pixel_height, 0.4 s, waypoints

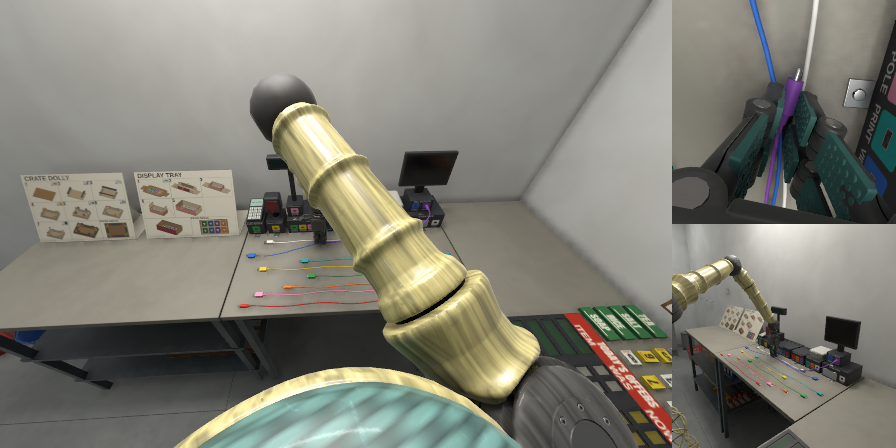R -70 739 721, -1 100 1, 15 -1 99, 12. Base. Head -27 42. Camera 763, 0 67 74, 100 0 0

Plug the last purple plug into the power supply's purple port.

R319234049500500500488 B500500500
